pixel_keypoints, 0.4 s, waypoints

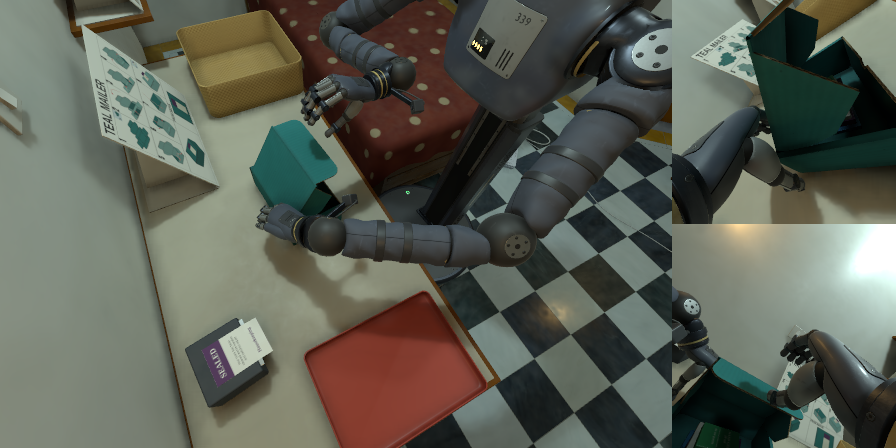R -32 -212 649, -70 65 29, -47 -11 -88, 58, tips 15 10 125, 21 83 125, 4 83 126, -13 84 122, -27 86 110. L -121 13 743, -19 35 92, 76 65 -9, 89, tips 14 6 124, 22 -98 126, 4 -99 125, -12 -100 122, -28 -99 105. Camera 1513, 3 -48 -88

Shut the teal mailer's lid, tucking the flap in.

R488271376486352455453356482t500500500i500500500m500500500r500499500l500500500 L452478500468529500433484500t500500500i499499500m500500500r500500500l500500500
